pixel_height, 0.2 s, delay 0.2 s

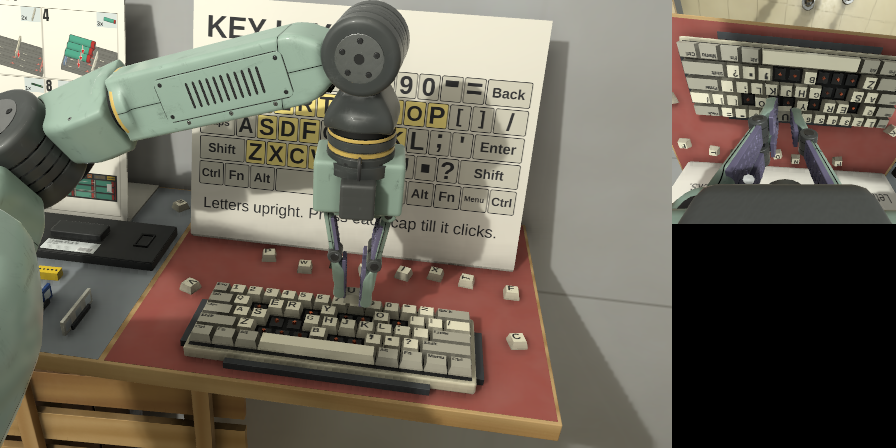R 34 407 582, 0 100 1, -100 0 7, 14. Camera 474, 2 50 86, 100 -4 0

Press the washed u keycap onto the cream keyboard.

R346292053499509501486
